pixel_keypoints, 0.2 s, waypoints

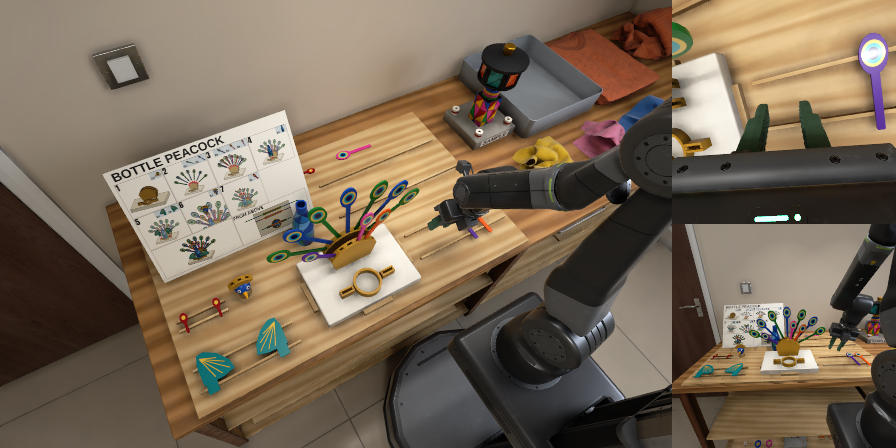R 259 0 1012, -31 34 89, 91 -16 38, 32. Base. Camera 944, 2 -53 -85

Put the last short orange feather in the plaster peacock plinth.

R639419574621477552637469545 B500500500
